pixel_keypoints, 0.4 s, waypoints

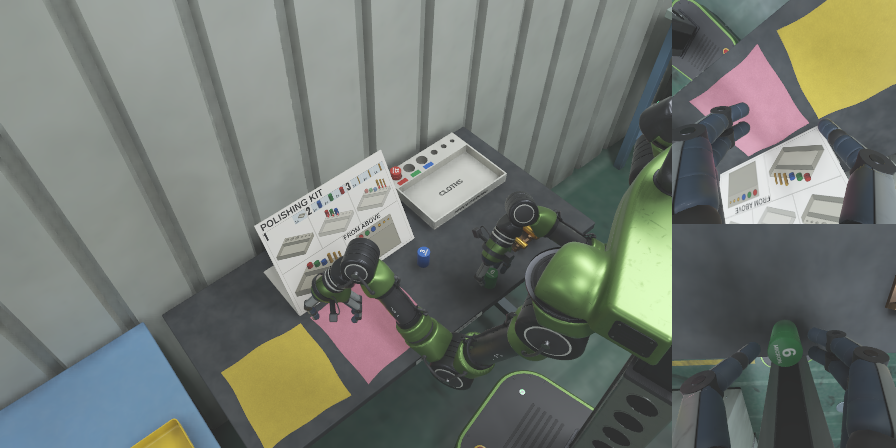R 427 138 1644, 8 62 78, 77 -54 35, 52, tips 0 -35 145, 12 34 146, -12 35 147. L -2 217 1436, 8 62 78, -100 4 7, 76, tips 0 47 146, 12 -46 147, -12 -46 147. Base. Camera 2321, -8 -61 -78

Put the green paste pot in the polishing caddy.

R659535500645584501661564499t500504500i500495500m500495500 L494594500478634500520632500t500500500i500500500m500500500 B500500500
